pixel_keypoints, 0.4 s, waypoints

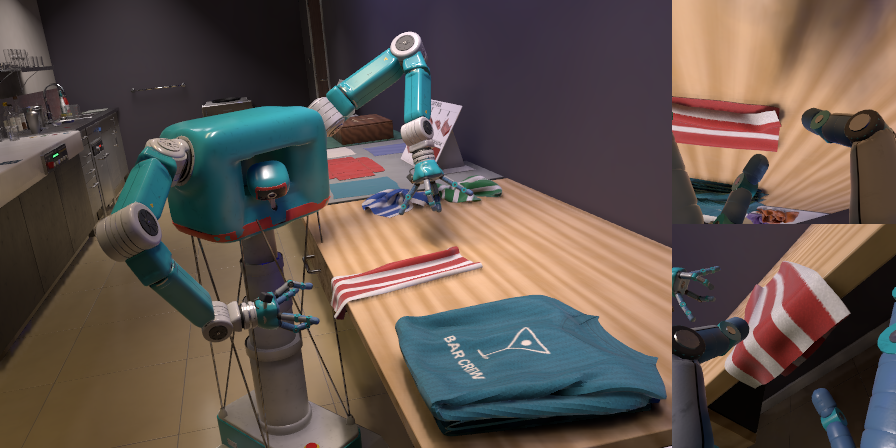R -61 183 1388, 95 -15 26, 7 95 29, 69, tips 0 -41 123, 94 0 111, 0 41 123, -94 0 111. L 269 -45 1622, 22 97 -14, 38 4 92, 39, tips 0 26 123, 96 0 108, 0 -26 123, -96 0 108. Base. Camera 1357, -11 -95 -29

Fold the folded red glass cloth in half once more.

R425649511470596504480651508t500496500i503500498m500505500r497500497 L588410500601475502596473498t500499500i500500500m500500500r500500500 B500500500
